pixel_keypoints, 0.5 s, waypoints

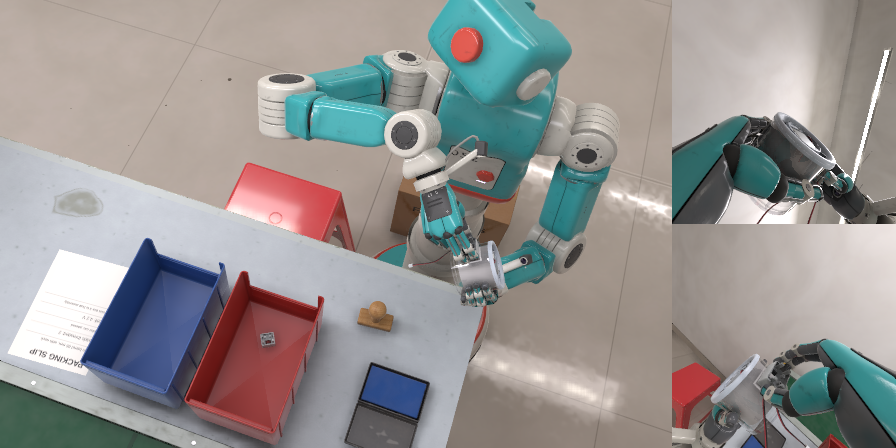R 172 29 916, 52 64 57, -10 70 -71, 19, tips 11 17 82, 16 47 83, 4 47 83, -6 28 37, -14 28 33. L 192 58 947, -33 -63 -71, 1 -75 66, 59, tips 10 4 82, 13 -66 82, 2 -65 84, -9 -65 81, -19 -69 67. Camera 1228, 3 -45 -89

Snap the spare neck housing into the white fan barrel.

R589443504630524497631545509t502517494i498491498m500491497r500500500l500500500 L658634499639536493645592504t499458493i500522501m502517498r501508500
